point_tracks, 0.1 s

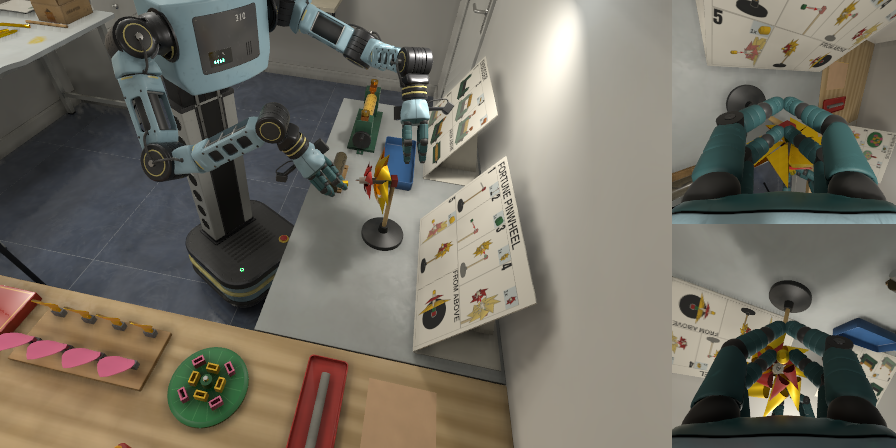R 0 -92 907, 61 57 55, -17 -58 80, 0, tips 19 -5 130, 19 8 130, -19 13 131, -19 -16 131. L 193 -162 894, 4 99 16, -12 16 -98, 0, tips 19 6 130, 19 -7 130, -19 -7 130, -19 7 130. Base. Camera 1535, 6 -69 -73
0: (302.9, 153.4, 0.842)
1: (335.6, 187.9, 0.900)
2: (334.2, 183.9, 0.915)
3: (0.019, -0.005, 0.130)
4: (0.019, 0.008, 0.130)
5: (-0.019, 0.013, 0.131)
6: (-0.019, -0.016, 0.131)
10: (413.4, 105.8, 0.875)
11: (414.1, 156.6, 0.885)
12: (413.3, 156.7, 0.904)
13: (0.019, 0.006, 0.130)
14: (0.019, -0.007, 0.130)
15: (-0.019, -0.007, 0.130)
16: (-0.019, 0.007, 0.130)
base: (0.000, 0.000, 0.000)

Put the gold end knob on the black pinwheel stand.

0: (304.9, 153.1, 0.844)
1: (337.1, 188.1, 0.900)
2: (336.7, 183.6, 0.915)
3: (0.019, -0.002, 0.129)
4: (0.019, 0.005, 0.128)
5: (-0.019, 0.007, 0.129)
6: (-0.019, -0.010, 0.129)
10: (410.1, 123.1, 0.881)
11: (411.0, 173.4, 0.890)
12: (410.3, 173.2, 0.910)
13: (0.019, 0.004, 0.130)
14: (0.019, -0.004, 0.129)
15: (-0.019, -0.003, 0.129)
16: (-0.019, 0.002, 0.129)
